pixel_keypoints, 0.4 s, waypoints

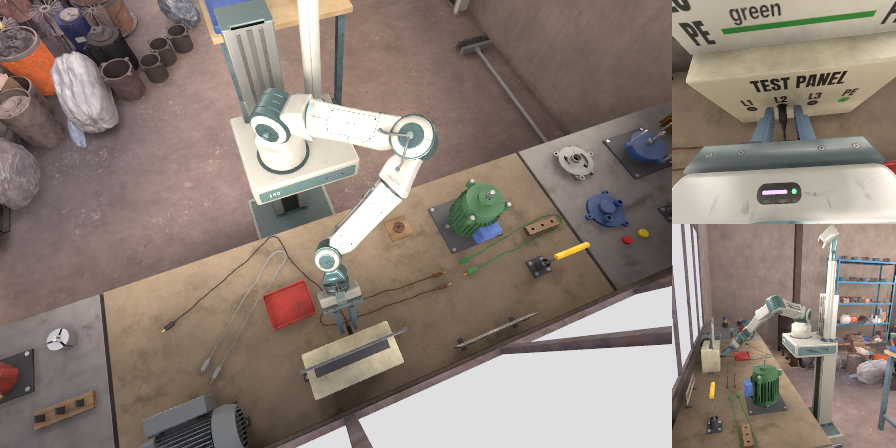R 34 287 912, 24 92 31, -94 30 -15, 28. Base. Camera 1044, 2 -40 -92

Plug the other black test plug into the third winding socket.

R457587499466645493449645500 B500500500
